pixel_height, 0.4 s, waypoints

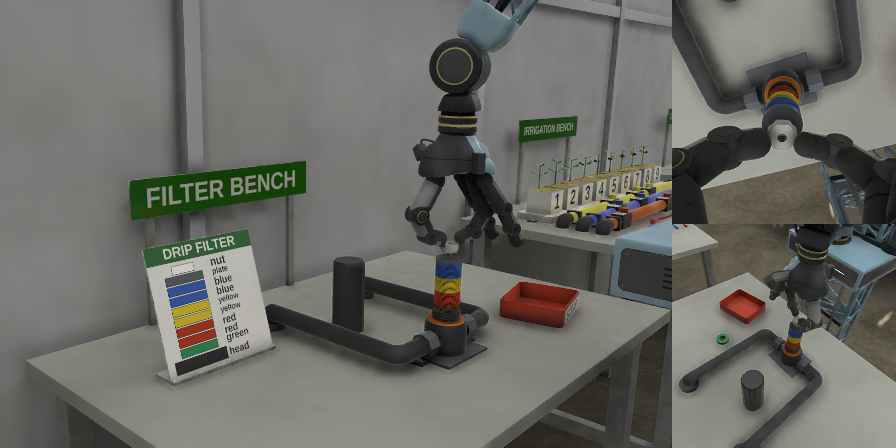R 189 261 1070, 0 100 0, 89 0 46, 18, tips 0 -23 158, 30 110 169, 0 18 159, -30 110 168. Camera 448, 0 21 98, 100 -1 0

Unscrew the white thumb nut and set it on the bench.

R449242187500418500485t500508496i500491505m500489495r500489507
